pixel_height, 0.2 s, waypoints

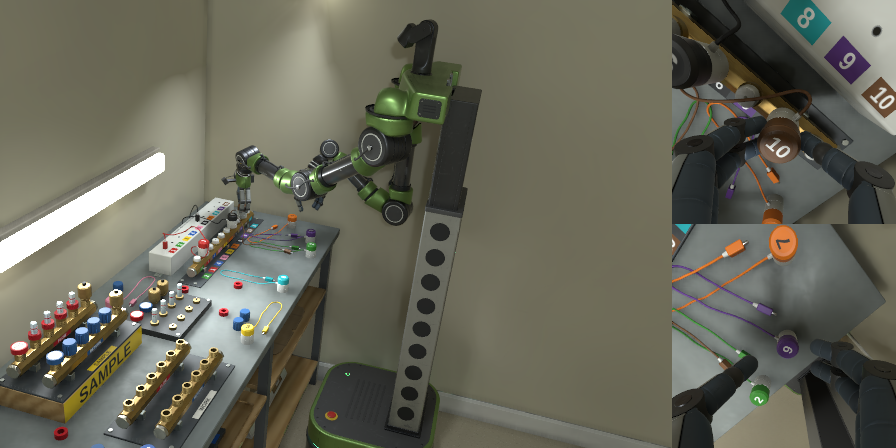R -4 977 2277, 0 100 0, 81 0 58, 50, tips 0 -34 145, 12 33 147, -12 33 147. L -264 1021 2311, 2 100 -5, -36 6 93, 27, tips 0 20 143, 12 -24 146, -12 -24 146. Base. Camera 1119, 4 41 91, 99 -10 0

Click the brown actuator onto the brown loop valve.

R308206142500500500500t500501500i500500500m500500500 L241206099500500500485t500474487i500524491m500525491
